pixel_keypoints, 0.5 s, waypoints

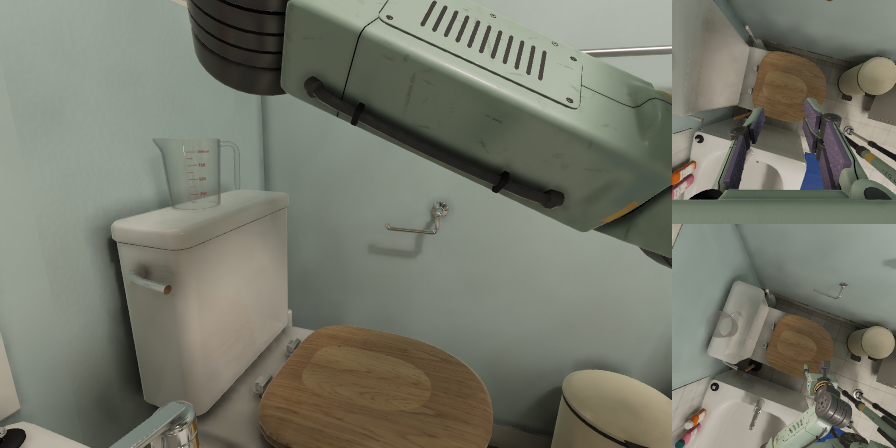R 101 -208 547, -5 84 53, 99 10 -5, 50. Camera 986, 1 -97 -26

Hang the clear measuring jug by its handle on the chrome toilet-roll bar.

R487182605450297546489308614
